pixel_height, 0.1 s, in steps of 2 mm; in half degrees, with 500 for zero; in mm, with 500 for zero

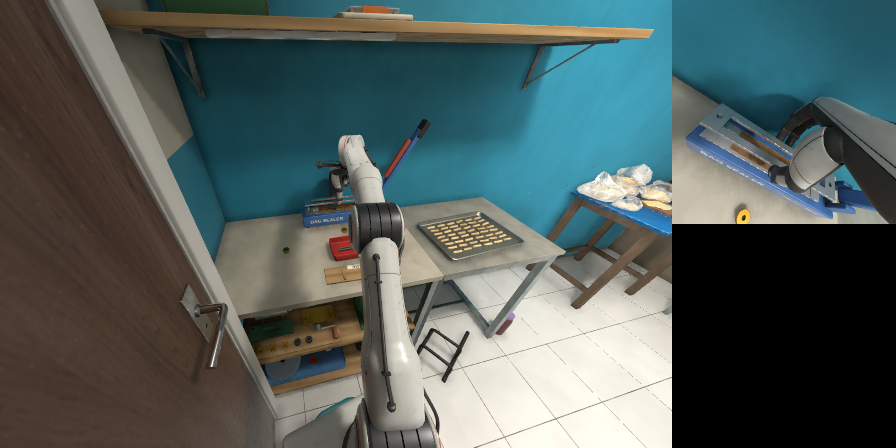R 4 503 893, 0 100 -1, -21 1 98, 46, tips 21 30 176, 33 97 178, 9 97 178, -14 60 80, -31 59 72. Camera 1423, 0 59 81, 100 0 0

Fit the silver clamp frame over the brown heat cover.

R336198457501500500485t502530492i498484496m499485495r500500500l501500500
